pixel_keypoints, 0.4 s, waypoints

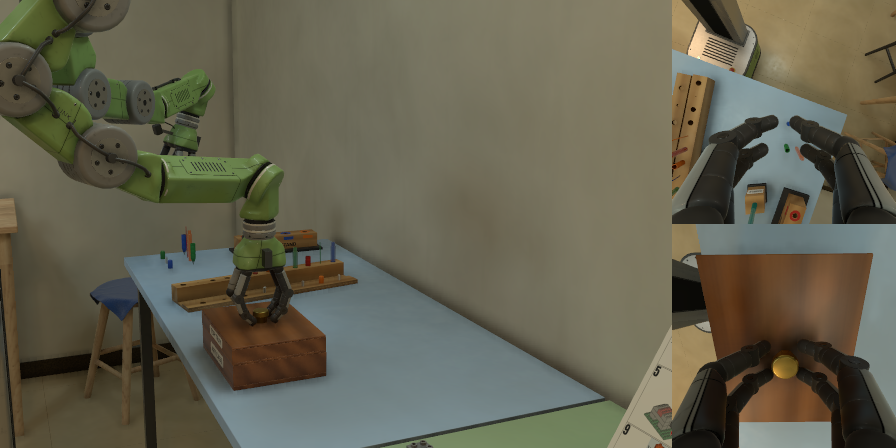R -141 167 1466, -1 97 23, 92 -8 39, 28, tips 18 -22 147, 18 22 147, -18 22 146, -18 -21 146. L -423 -105 2016, -28 96 5, -66 -23 72, 11, tips 18 13 147, 18 -14 147, -18 -26 147, -18 28 147. Base. Camera 572, 1 -98 -21

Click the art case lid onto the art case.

R423536499408632498439626501t500491500i500508500m500510500r500488500 L347370500t500499500i500500500m500500500r500499501 B500500500
